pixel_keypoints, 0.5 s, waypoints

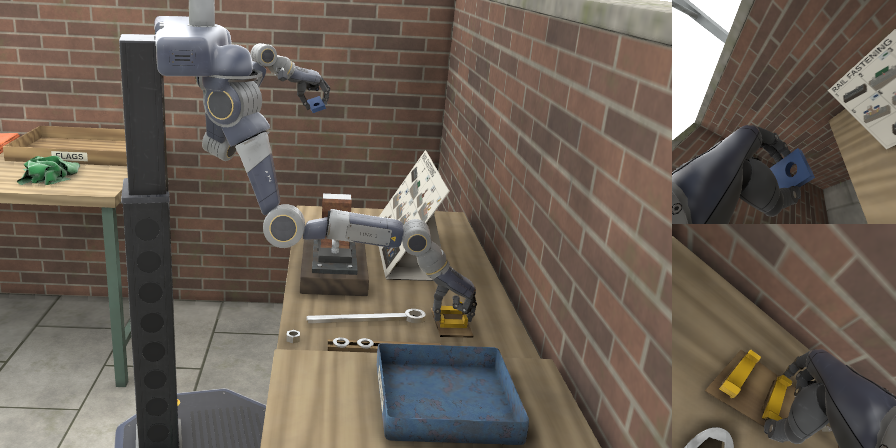R 285 222 1661, -5 94 35, 100 4 4, 41, tips 15 8 124, 15 83 125, 6 43 67, -10 40 60, -21 40 54. L -64 -395 2243, 23 75 62, -93 35 -8, 38, tips 16 -19 124, 24 -72 126, 6 -72 125, -10 -43 56, -22 -42 51. Base. Camera 820, 5 -93 -36

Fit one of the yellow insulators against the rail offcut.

R622568500607635500626636500t501519499i501482498m500501496r499502496l500502497 L470269500473320500486315499t504459485i497521494m500521491r500500500l501501501
